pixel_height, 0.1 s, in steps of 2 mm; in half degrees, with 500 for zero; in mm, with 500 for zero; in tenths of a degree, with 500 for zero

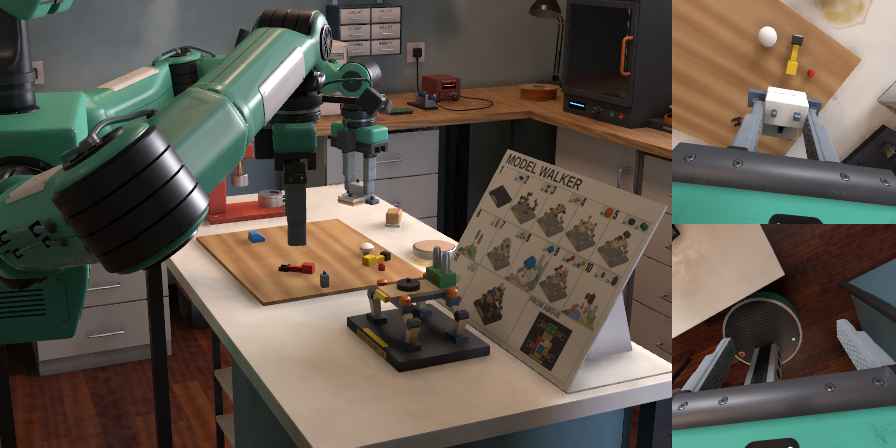R -51 315 1085, 0 100 0, 7 0 -100, 110. L 41 454 1797, 0 100 0, 69 0 -72, 41. Base. Camera 1425, 0 28 96, 100 1 0

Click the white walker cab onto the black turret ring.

R294219555500500500500 L365188489500507500490 B500500500
